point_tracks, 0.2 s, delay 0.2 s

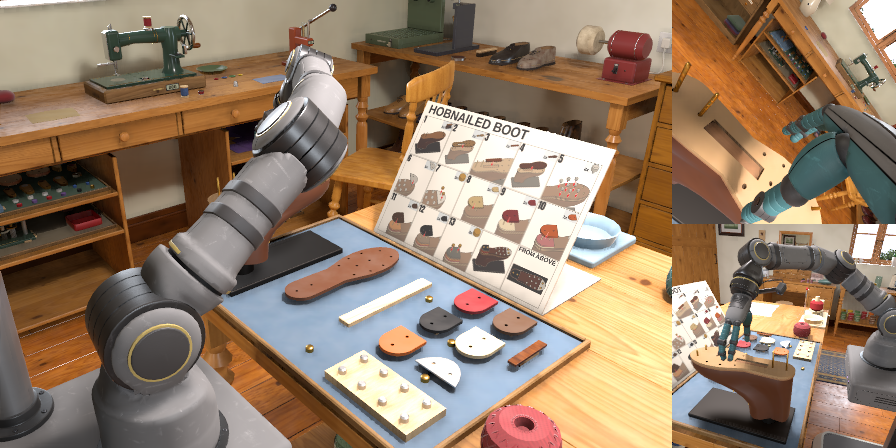R -114 -108 1147, 3 89 46, -65 -33 69, 81, tips 13 -8 104, 18 86 105, 3 87 105. Base. Camera 609, -1 -90 -43
0: (267.0, 99.1, 1.093)
1: (288.9, 171.1, 1.113)
2: (256.9, 156.5, 1.182)
3: (0.013, -0.008, 0.104)
4: (0.018, 0.086, 0.105)
5: (0.003, 0.087, 0.105)
base: (0.000, 0.000, 0.000)

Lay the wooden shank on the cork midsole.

0: (267.0, 96.6, 1.091)
1: (288.9, 168.8, 1.111)
2: (256.9, 154.3, 1.180)
3: (0.013, -0.007, 0.104)
4: (0.018, 0.087, 0.105)
5: (0.003, 0.086, 0.105)
